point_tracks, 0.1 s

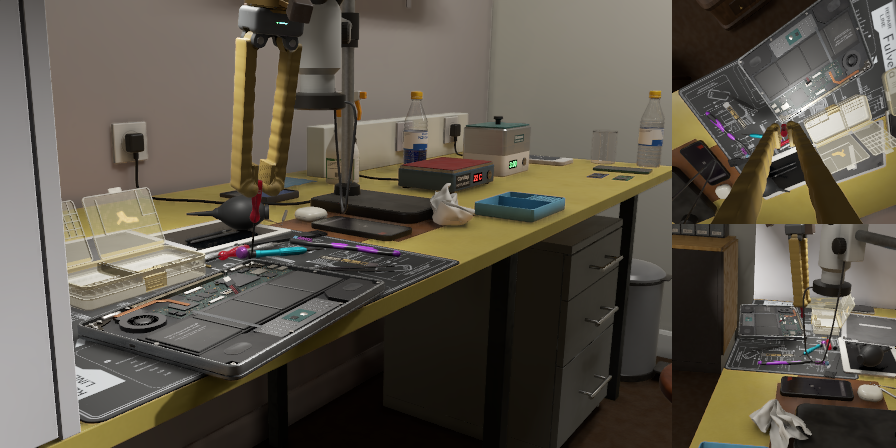R -103 -59 924, -12 95 30, -82 8 -56, 12. Camera 274, 0 -98 -22
0: (264.8, 87.0, 0.888)
1: (267.6, 177.8, 0.932)
2: (246.3, 178.8, 0.915)

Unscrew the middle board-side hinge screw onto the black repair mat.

0: (264.7, 84.2, 0.887)
1: (264.5, 176.0, 0.926)
2: (249.5, 175.4, 0.920)
